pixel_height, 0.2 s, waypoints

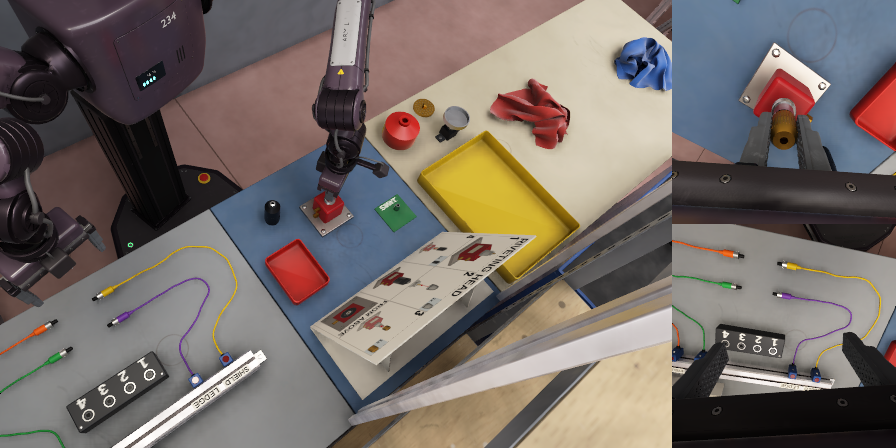R -329 762 255, 0 100 0, 60 0 80, 110. L 119 944 538, 0 100 0, -39 0 -92, 23. Base. Camera 1061, 12 90 43, 99 -13 0

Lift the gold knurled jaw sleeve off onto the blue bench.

R066270300500500500500 L331190116500442500477 B500500500
